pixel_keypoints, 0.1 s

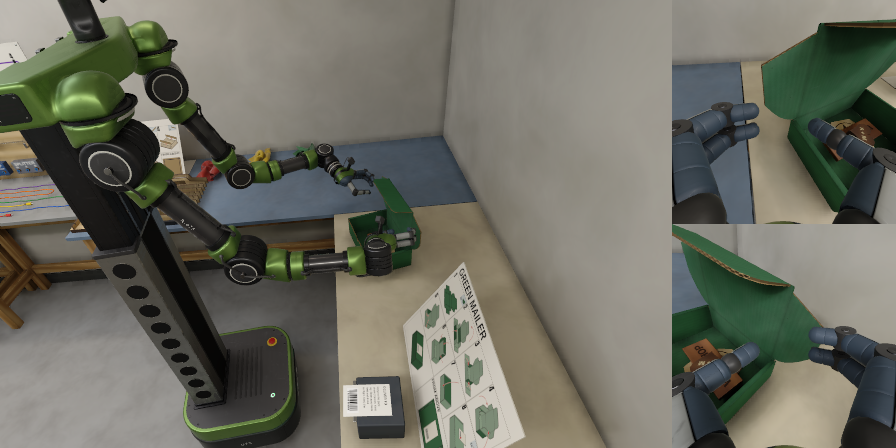R 209 24 1206, 67 -28 69, 73 6 -69, 48, tips 0 -33 130, 12 32 131, -12 32 130. L 140 -138 1464, 92 39 -2, -29 63 -72, 48, tips 0 33 130, 12 -32 131, -12 -32 131. Base. Camera 992, -10 -77 -63

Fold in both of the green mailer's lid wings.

R546536498559517498577525502t500500500i500500500m500500500 L507427500533453497537437503t500500500i500500500m500500500 B500500500
